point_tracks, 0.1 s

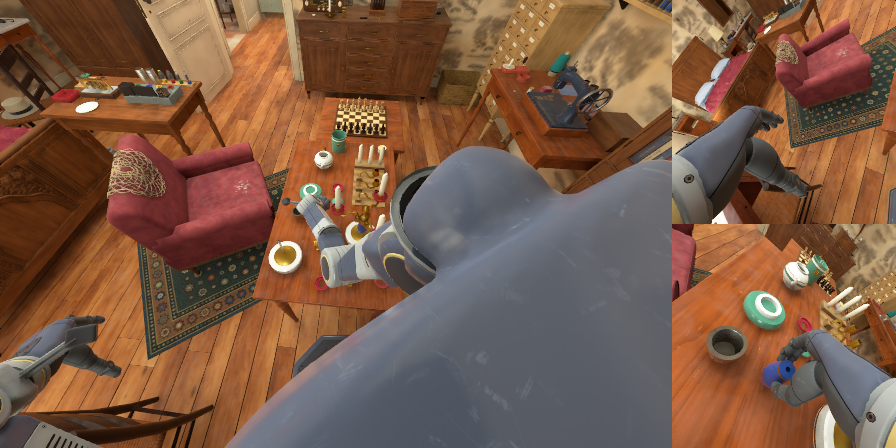R -81 -47 997, 0 53 85, 21 -83 52, 31, tips 15 24 124, 23 70 125, 6 70 125, -9 40 58, -21 40 53. L -444 232 428, 0 54 84, 71 60 -38, 96, tips 15 12 123, 21 -106 124, 4 -106 125, -13 -107 122, -28 -104 102. Base. Head -45 57. Camera 872, 0 -54 -84
0: (314.8, 195.2, 0.896)
1: (315.3, 217.1, 0.984)
2: (318.2, 208.0, 1.011)
3: (0.015, 0.024, 0.124)
4: (0.023, 0.070, 0.125)
5: (0.006, 0.070, 0.125)
6: (-0.009, 0.040, 0.058)
7: (-0.021, 0.040, 0.053)
10: (30.7, 337.8, 0.327)
11: (112.6, 370.3, 0.406)
12: (93.7, 321.4, 0.450)
13: (0.015, 0.012, 0.123)
14: (0.021, -0.106, 0.124)
15: (0.004, -0.106, 0.125)
16: (-0.013, -0.107, 0.122)
17: (-0.028, -0.104, 0.102)
base: (0.000, 0.000, 0.000)
head: (-0.785, 1.001)

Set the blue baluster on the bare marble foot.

0: (313.0, 192.3, 0.879)
1: (314.2, 213.5, 0.971)
2: (316.1, 206.9, 0.990)
3: (0.016, 0.037, 0.121)
4: (0.022, 0.062, 0.123)
5: (0.006, 0.064, 0.123)
6: (-0.010, 0.041, 0.057)
7: (-0.021, 0.041, 0.052)
10: (30.5, 338.1, 0.326)
11: (112.5, 370.5, 0.406)
12: (93.5, 321.5, 0.450)
